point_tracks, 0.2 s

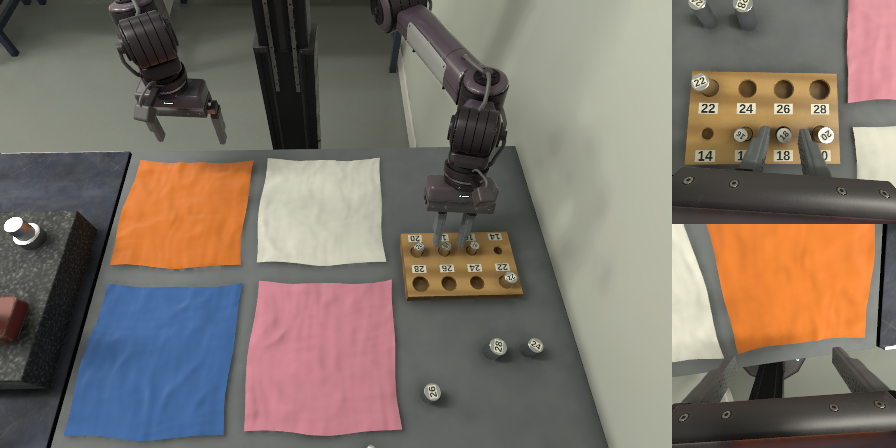R -279 -171 786, -1 49 87, -100 -5 2, 110. L 206 28 744, -3 82 58, -100 -5 2, 33. Base. Camera 1626, 1 -49 -87
0: (168.3, 85.5, 0.681)
1: (223.6, 135.7, 0.784)
2: (156.6, 132.8, 0.787)
10: (461.8, 180.7, 0.674)
11: (433.8, 237.7, 0.744)
12: (462.8, 239.0, 0.743)
base: (0.000, 0.000, 0.000)

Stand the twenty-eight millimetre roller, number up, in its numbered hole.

0: (168.0, 85.4, 0.681)
1: (223.4, 135.6, 0.784)
2: (156.4, 132.8, 0.787)
10: (473.9, 172.8, 0.649)
11: (441.0, 232.1, 0.720)
12: (475.5, 233.8, 0.719)
